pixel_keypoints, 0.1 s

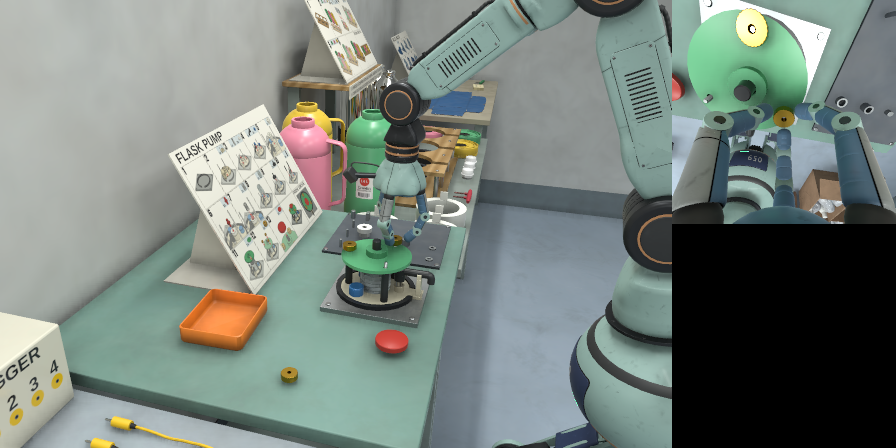R 113 19 1077, -2 91 42, 54 -34 77, 29, tips 0 -23 147, 20 11 147, -19 11 147. Base. Camera 568, 1 -91 -41

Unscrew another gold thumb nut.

R563426500546519508570511494t500500500i500500500m500500500 B500500500
